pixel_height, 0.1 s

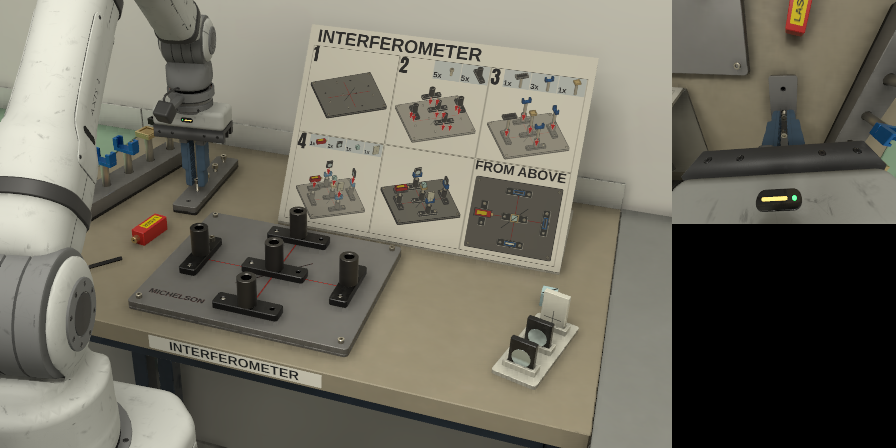R -210 633 1239, 0 100 0, -98 0 21, 8. Base. Camera 670, 1 50 87, 100 -1 0

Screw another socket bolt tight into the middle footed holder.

R196166057500496500492 B500500500
